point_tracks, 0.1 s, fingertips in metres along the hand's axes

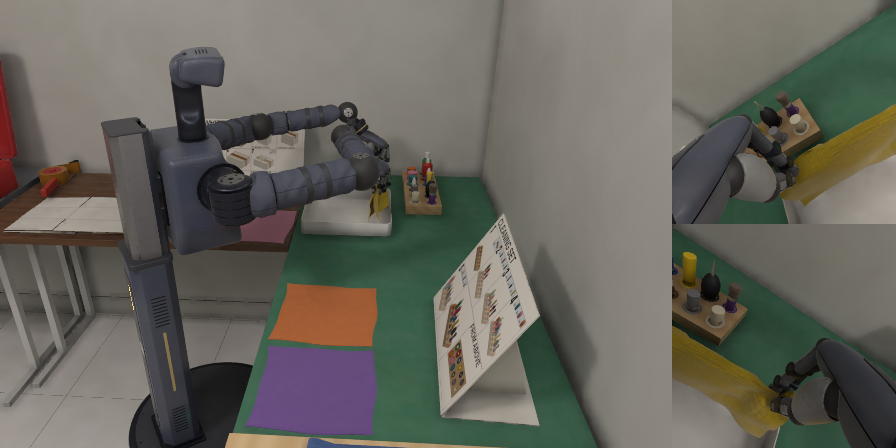R 135 -113 1767, 5 83 56, 100 0 -9, 0, tips 14 37 126, 25 51 126, 7 53 126, -10 43 57, -22 42 51. L 148 -200 1936, 3 95 32, -100 0 9, 0, tips 13 -41 124, 22 -45 124, 6 -53 126, -10 -43 56, -22 -42 51. Base. Camera 842, -1 -89 -45
0: (376.5, 155.2, 1.700)
1: (373.6, 188.3, 1.768)
2: (379.8, 188.3, 1.766)
3 thumb: (0.014, 0.037, 0.126)
4 index: (0.025, 0.051, 0.126)
5 middle: (0.007, 0.053, 0.126)
6 ring: (-0.010, 0.043, 0.057)
7 little: (-0.022, 0.042, 0.051)
10: (376.4, 133.1, 1.898)
11: (373.8, 166.9, 1.937)
12: (379.4, 166.8, 1.935)
13 thumb: (0.013, -0.041, 0.124)
14 index: (0.022, -0.045, 0.124)
15 middle: (0.006, -0.053, 0.126)
16 ring: (-0.010, -0.043, 0.056)
17 little: (-0.022, -0.042, 0.051)
base: (0.000, 0.000, 0.000)

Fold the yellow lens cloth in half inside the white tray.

0: (376.4, 154.9, 1.699)
1: (373.5, 188.2, 1.767)
2: (379.7, 188.2, 1.765)
3 thumb: (0.016, 0.058, 0.118)
4 index: (0.022, 0.041, 0.122)
5 middle: (0.006, 0.043, 0.121)
6 ring: (-0.011, 0.043, 0.056)
7 little: (-0.021, 0.042, 0.052)
10: (376.8, 133.2, 1.899)
11: (374.1, 166.9, 1.938)
12: (379.8, 166.9, 1.936)
13 thumb: (0.017, -0.059, 0.117)
14 index: (0.021, -0.039, 0.121)
15 middle: (0.005, -0.044, 0.121)
17 little: (-0.021, -0.041, 0.051)
